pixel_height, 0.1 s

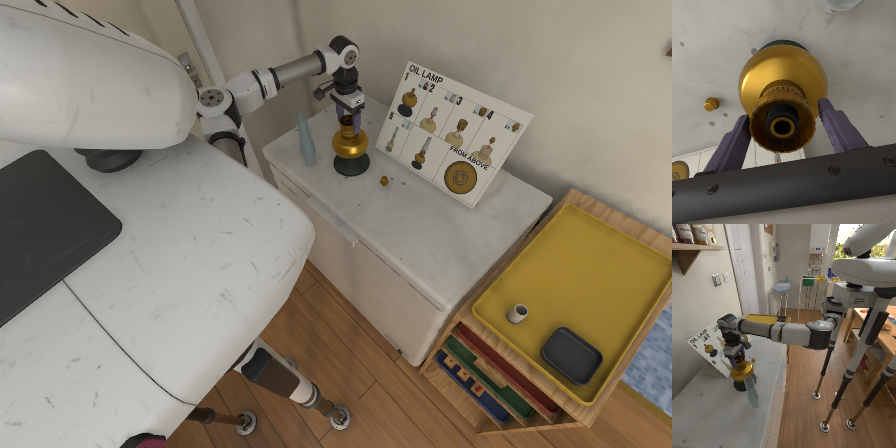R -19 645 839, 0 100 0, -59 0 81, 71. Base. Camera 818, -8 82 57, 100 9 0

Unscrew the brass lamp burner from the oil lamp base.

R348123172500553500500 B500500500
